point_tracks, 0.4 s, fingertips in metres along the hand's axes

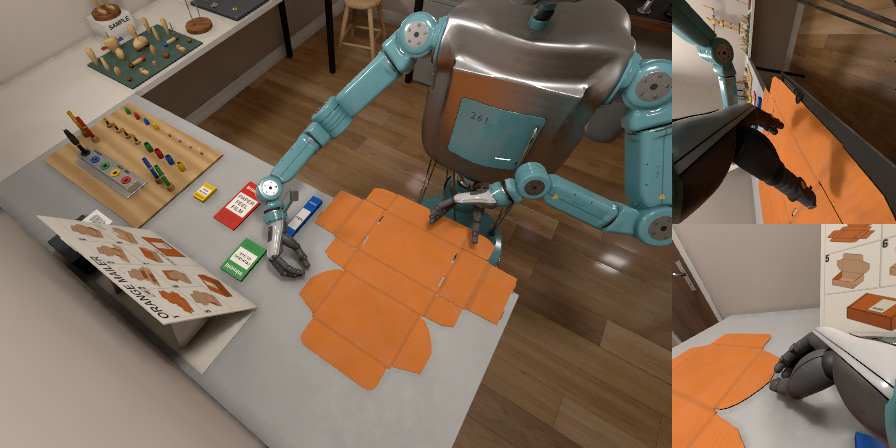R -88 114 922, 72 66 23, -53 73 -44, 10, tips 15 35 125, 21 59 125, 4 60 126. L 318 14 946, -29 85 44, 82 46 -34, 96, tips 15 12 123, 21 -106 124, 4 -106 125. Base. Camera 853, -5 -55 -83
0: (266.7, 236.7, 0.895)
1: (304.8, 262.1, 0.929)
2: (298.3, 271.0, 0.916)
3 thumb: (0.015, 0.035, 0.125)
4 index: (0.021, 0.059, 0.125)
5 middle: (0.004, 0.060, 0.126)
10: (474.0, 188.2, 0.894)
11: (473.8, 238.3, 0.926)
12: (433.4, 218.3, 0.966)
13 thumb: (0.015, 0.012, 0.123)
14 index: (0.021, -0.106, 0.124)
15 middle: (0.004, -0.106, 0.125)
base: (0.000, 0.000, 0.000)

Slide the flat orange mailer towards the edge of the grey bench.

0: (266.6, 236.7, 0.895)
1: (304.7, 262.1, 0.929)
2: (298.2, 271.0, 0.915)
4 index: (0.021, 0.059, 0.126)
5 middle: (0.004, 0.059, 0.126)
10: (471.9, 191.9, 0.911)
11: (471.8, 241.0, 0.943)
12: (432.2, 221.2, 0.983)
13 thumb: (0.015, 0.013, 0.123)
